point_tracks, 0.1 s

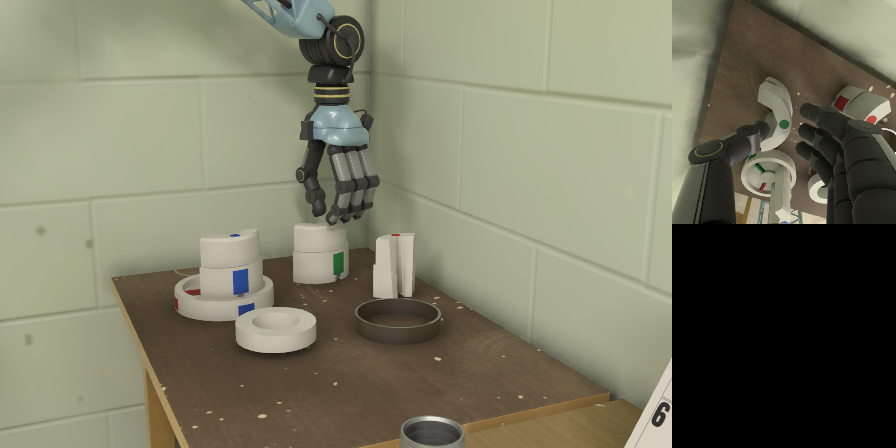R -7 -30 1346, 0 97 24, 71 16 -68, 38, tips 0 -32 176, 30 29 178, 0 30 178, -30 29 178. Camera 1206, 0 -97 -24
0: (330.9, 135.8, 1.318)
1: (319.4, 203.1, 1.366)
2: (343.4, 208.1, 1.327)
3: (0.000, -0.032, 0.176)
4: (0.030, 0.029, 0.178)
5: (0.000, 0.030, 0.178)
6: (-0.030, 0.029, 0.178)

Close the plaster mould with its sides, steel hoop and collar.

0: (330.9, 149.6, 1.324)
1: (320.2, 216.2, 1.371)
2: (342.7, 221.3, 1.334)
3: (0.000, -0.029, 0.176)
4: (0.030, 0.027, 0.179)
5: (0.000, 0.027, 0.178)
6: (-0.030, 0.027, 0.179)
